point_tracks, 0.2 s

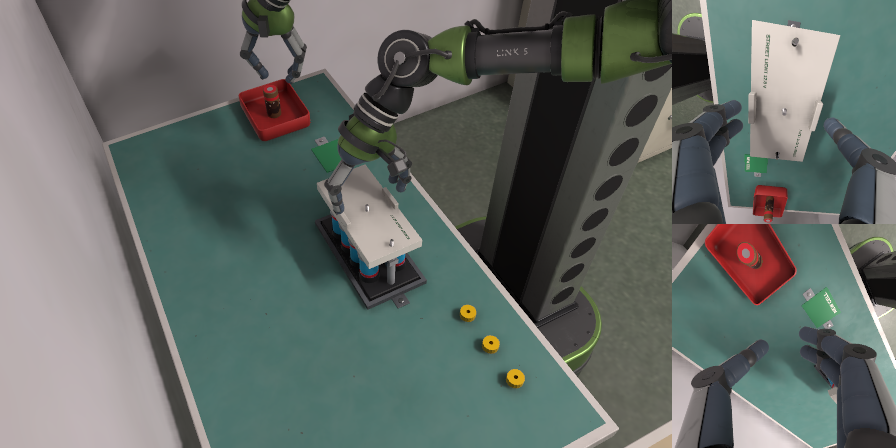R -111 -286 1108, 6 64 77, 99 5 -12, 34, tips 0 -26 145, 12 25 147, -12 25 147. L 52 -50 950, 6 64 76, -88 40 -27, 91, tips 0 54 146, 12 -54 147, -12 -54 147. Base. Camera 1557, -6 -64 -76
0: (266.5, 12.0, 1.016)
1: (261.9, 70.3, 1.111)
2: (290.1, 70.8, 1.105)
3: (0.000, -0.026, 0.145)
4: (0.012, 0.025, 0.147)
5: (-0.012, 0.025, 0.147)
10: (365.9, 135.3, 0.858)
11: (337.0, 205.2, 0.935)
12: (396.7, 178.6, 0.964)
13: (0.000, 0.054, 0.146)
14: (0.012, -0.054, 0.147)
15: (-0.012, -0.054, 0.147)
base: (0.000, 0.000, 0.000)

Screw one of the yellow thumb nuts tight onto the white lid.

0: (266.6, 12.0, 1.016)
1: (262.0, 70.3, 1.111)
2: (290.1, 70.8, 1.105)
3: (0.000, -0.026, 0.146)
10: (387.3, 145.9, 0.839)
11: (368.0, 219.8, 0.910)
12: (404.5, 185.6, 0.952)
13: (0.000, 0.042, 0.145)
14: (0.012, -0.043, 0.147)
15: (-0.012, -0.043, 0.147)
